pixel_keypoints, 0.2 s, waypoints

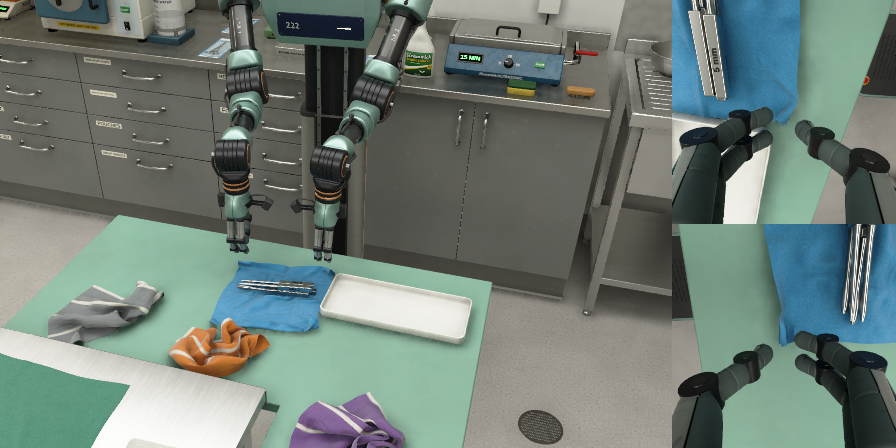R -221 45 1686, 2 84 54, -17 54 -82, 19, tips 0 -18 145, 12 17 147, -12 17 146. L -25 64 1661, -5 83 55, 16 -54 83, 19, tips 0 19 145, 12 -18 146, -12 -17 147. Base. Camera 1884, 1 -84 -55

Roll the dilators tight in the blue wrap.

R404471507410527509405543505t500500500i500500500m500500500 L488484507489538509486555505t500500500i500500500m500500500 B500500500
